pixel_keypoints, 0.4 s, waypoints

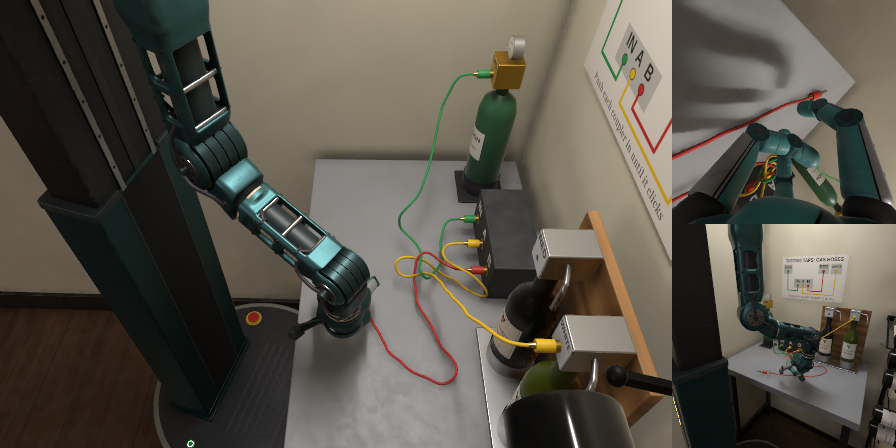R 20 127 989, 6 -7 100, 3 -100 -8, 39, tips 0 29 107, 23 13 152, -23 13 153. Base. Camera 1636, -3 -65 -76

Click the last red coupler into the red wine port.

R505546539504558534503509534t500501499i500500500m500500500 B500500500
